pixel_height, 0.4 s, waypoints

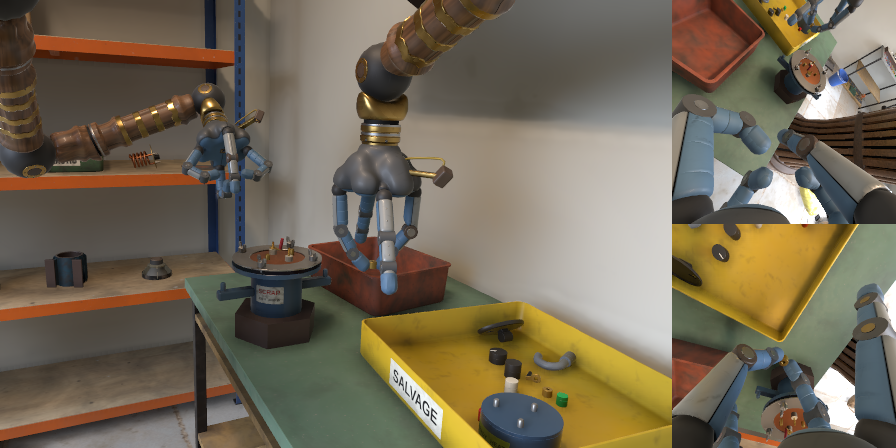R 66 233 790, -1 100 0, -99 -1 -10, 7, tips 0 -14 179, 129 0 171, 0 13 179, -129 0 171. L -214 183 1138, 35 65 -68, 29 -76 -58, 14, tips 0 0 178, 34 0 132, 0 -34 132, -34 0 132. Base. Camera 401, 1 22 98, 100 -4 0

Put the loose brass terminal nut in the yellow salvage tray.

R405278150499578499493t500511494i500500500m501484491r500500500 L233186219500500500499t500499500i500500500m500500500r500500500 B499500500
